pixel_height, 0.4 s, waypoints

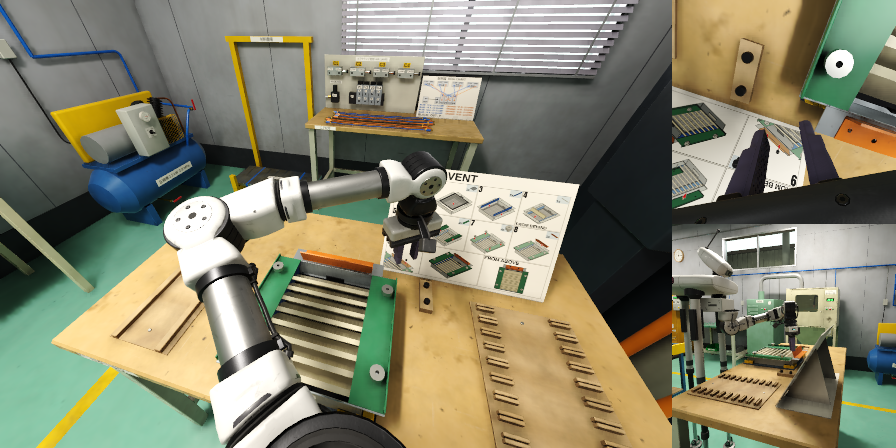R 166 420 397, 8 99 9, -96 10 -27, 30. Base. Head 0 39. Camera 549, 0 63 78, 100 0 0

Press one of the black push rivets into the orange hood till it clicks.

R431259120494553511500 B500500500 E498500
